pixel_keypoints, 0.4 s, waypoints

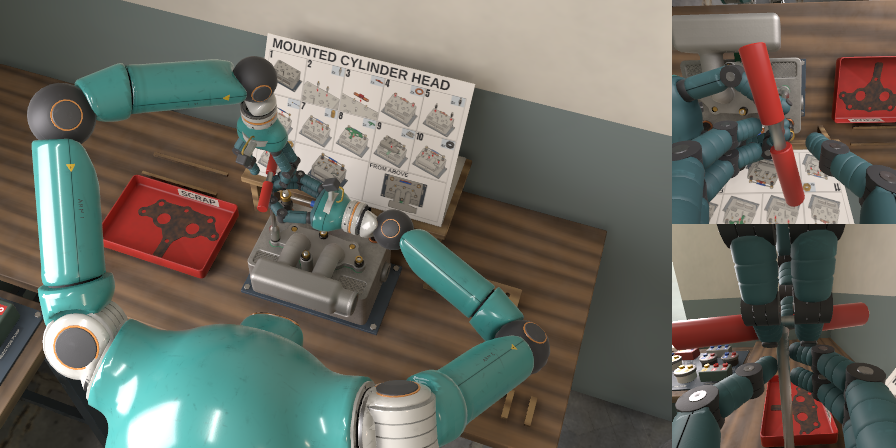R -116 -60 1555, -93 -30 22, 37 -76 53, 8, tips 0 -13 145, 12 12 147, -12 12 146. L -123 -92 1525, 2 58 82, -91 -33 26, 36, tips 0 27 146, 12 -26 146, -12 -26 146. Base. Camera 1531, -2 -58 -82

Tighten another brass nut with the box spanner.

R496479500432462498440438503t500494500i500507500m500507500 L428358499429406505439444493t500501500i500500500m500501500 B500500500
